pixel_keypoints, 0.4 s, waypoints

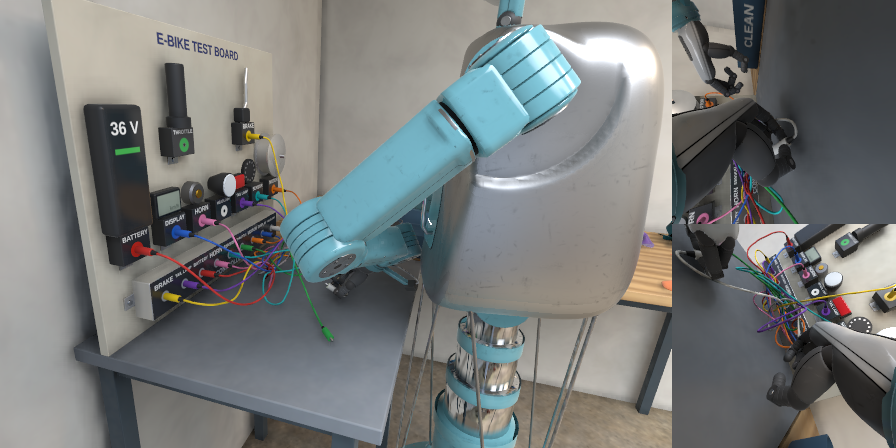R -19 55 1073, -48 78 40, -81 -22 -54, 12, tips 17 28 106, 17 66 108, 6 44 74. L -10 160 889, -67 74 11, 19 30 -93, 0, tips 15 -36 105, 19 -56 108, 7 -45 63. Base. Camera 429, 4 -95 -30

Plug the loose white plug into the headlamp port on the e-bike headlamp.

R513477500498530502486526498t500500500i500500500m500500500 L531538493496598489494590497t504480489i504520486m500500500 B500500500
